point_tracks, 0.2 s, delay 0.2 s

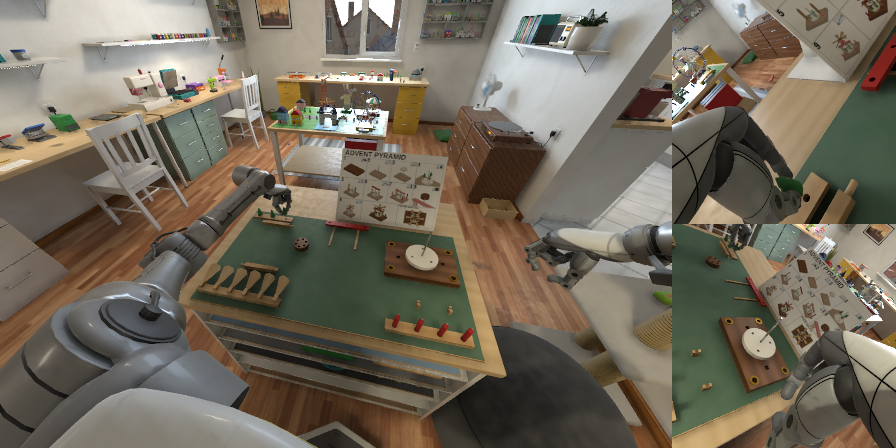R 452 109 489, 0 75 66, -42 -60 68, 6, tips 17 35 123, 18 67 124, 7 47 80, -11 44 71. L -218 -59 948, 0 73 68, -62 54 -58, 4, tips 16 -36 134, 18 -64 135, 7 -47 72, -11 -44 63. Base. Camera 648, 0 -75 -66
0: (582.1, 233.5, 0.410)
1: (548.5, 277.5, 0.480)
2: (535.8, 268.5, 0.498)
3: (0.017, 0.035, 0.123)
4: (0.018, 0.067, 0.124)
5: (0.007, 0.047, 0.080)
6: (-0.011, 0.044, 0.071)
10: (278.5, 185.1, 0.867)
11: (281.4, 210.6, 0.942)
12: (285.6, 207.8, 0.955)
13: (0.016, -0.036, 0.134)
14: (0.018, -0.064, 0.135)
15: (0.007, -0.047, 0.072)
16: (-0.011, -0.044, 0.063)
base: (0.000, 0.000, 0.000)

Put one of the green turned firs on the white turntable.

0: (581.9, 233.5, 0.410)
1: (548.4, 277.4, 0.481)
2: (535.8, 268.5, 0.498)
4: (0.018, 0.066, 0.124)
10: (278.9, 184.4, 0.864)
11: (282.1, 209.8, 0.940)
12: (285.7, 207.4, 0.951)
13: (0.017, -0.048, 0.130)
14: (0.019, -0.053, 0.131)
15: (0.007, -0.047, 0.068)
16: (-0.011, -0.045, 0.061)
